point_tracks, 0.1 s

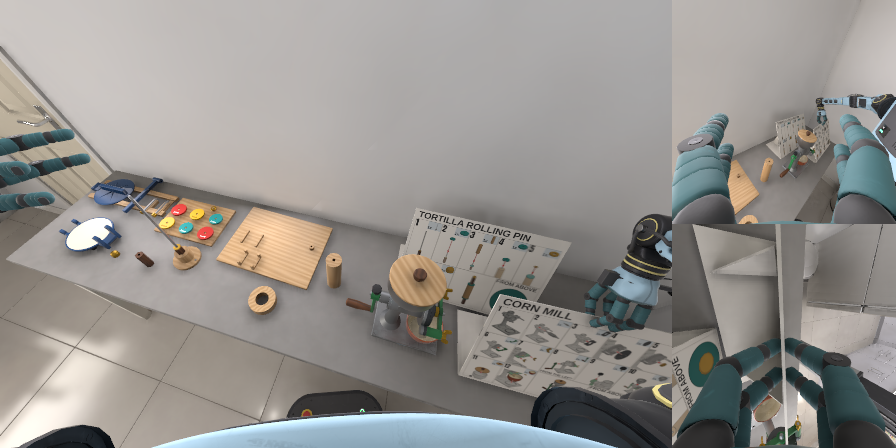R 598 219 563, -14 91 40, -24 36 -90, 0, tips 18 -9 130, 19 6 131, -19 7 131, -19 -8 131. L -369 -79 327, 91 -27 30, 40 54 -74, 112, tips 19 66 131, 19 -66 131, -19 -66 131, -19 66 131. Base. Camera 1623, 0 -61 -79
0: (634.8, 276.9, 0.515)
1: (598.8, 317.7, 0.572)
2: (605.2, 324.1, 0.554)
3: (0.018, -0.009, 0.130)
4: (0.019, 0.006, 0.131)
5: (-0.019, 0.007, 0.131)
6: (-0.019, -0.008, 0.131)
10: (-78.8, 183.5, 0.291)
11: (25.2, 184.2, 0.278)
12: (69.9, 146.5, 0.376)
13: (0.019, 0.066, 0.131)
14: (0.019, -0.066, 0.131)
15: (-0.019, -0.066, 0.131)
16: (-0.019, 0.066, 0.131)
base: (0.000, 0.000, 0.000)

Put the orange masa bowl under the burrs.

0: (634.6, 277.0, 0.515)
1: (598.0, 317.1, 0.574)
2: (605.9, 325.0, 0.552)
3: (0.018, -0.013, 0.130)
4: (0.019, 0.010, 0.131)
5: (-0.019, 0.011, 0.131)
6: (-0.019, -0.012, 0.131)
10: (-79.1, 183.7, 0.291)
11: (25.0, 184.4, 0.278)
12: (69.7, 146.6, 0.375)
